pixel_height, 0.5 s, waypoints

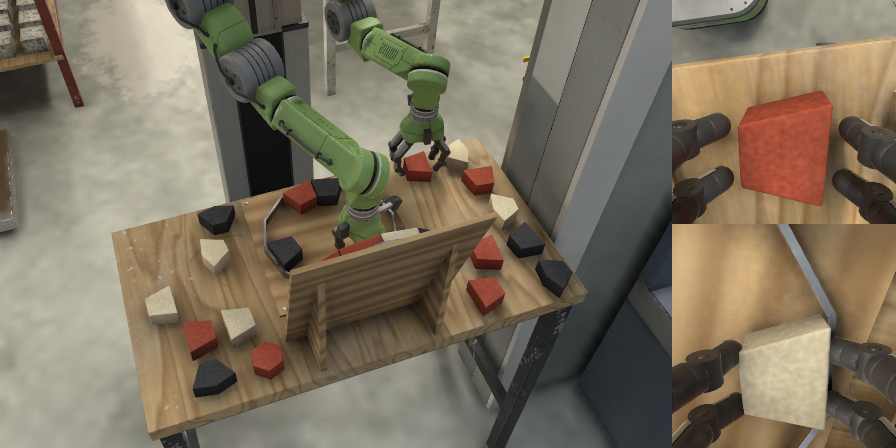R 46 1121 837, 0 100 0, 57 0 -82, 47, tips 18 -31 146, 18 32 146, -18 31 146, -18 -31 146. L 183 1127 1115, 0 100 0, 98 0 19, 64, tips 18 40 146, 18 -40 146, -18 -40 146, -18 40 146. Base. Camera 1161, 0 77 64, 100 0 0

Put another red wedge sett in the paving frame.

R359258040500500500506t500496500i500504500m500503500r500497500 L416162034500500500482t500490500i500509500m500509500r500491500
